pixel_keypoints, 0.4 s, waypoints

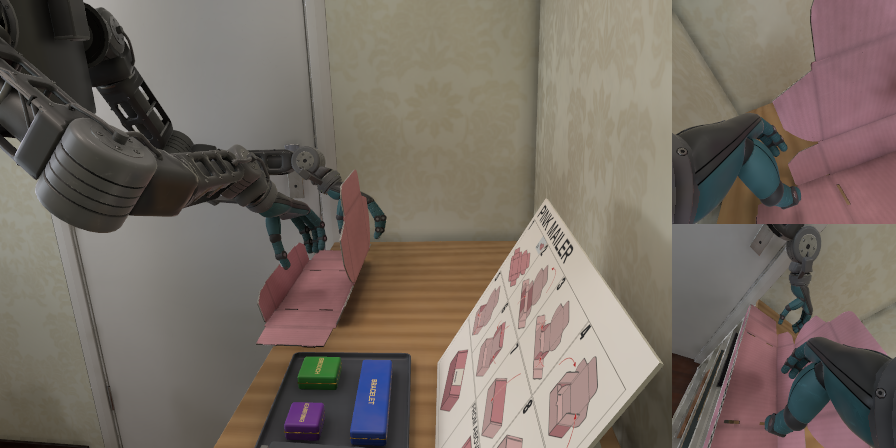R -73 59 1067, 30 94 19, 56 -33 76, 65, tips 15 6 124, 21 86 125, 4 86 125, -13 85 121. L 61 27 1289, 14 99 0, -98 14 17, 56, tips 15 -11 124, 21 -82 125, 4 -82 125, -12 -83 122. Base. Camera 1283, -7 -96 -28

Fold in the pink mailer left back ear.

R451478522463572522480553514t500508500i500493500m500494500r500496500 L520460496510539494544531493t500499500i500500500m500501500r500500500 B500500500
